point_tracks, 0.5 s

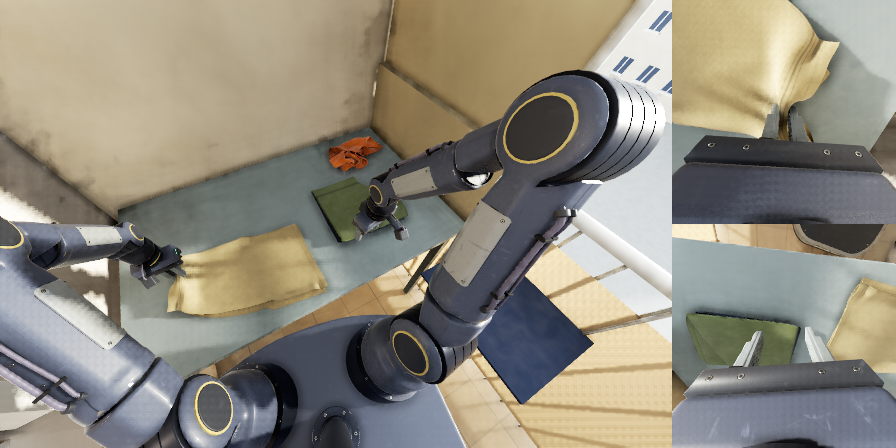R 92 19 724, -11 44 89, -78 51 -35, 60. L -484 156 746, 6 53 85, -88 42 -21, 12. Base. Camera 1541, 0 -56 -83
0: (376.1, 209.9, 0.617)
1: (375.4, 222.5, 0.737)
2: (355.6, 236.5, 0.710)
10: (150.1, 257.8, 0.644)
11: (172.2, 276.3, 0.742)
12: (182.7, 271.4, 0.749)
base: (0.000, 0.000, 0.000)

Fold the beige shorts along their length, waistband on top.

0: (376.2, 209.8, 0.617)
1: (375.5, 222.5, 0.738)
2: (355.6, 236.5, 0.710)
10: (152.2, 241.6, 0.605)
11: (178.5, 262.0, 0.705)
12: (187.4, 257.7, 0.710)
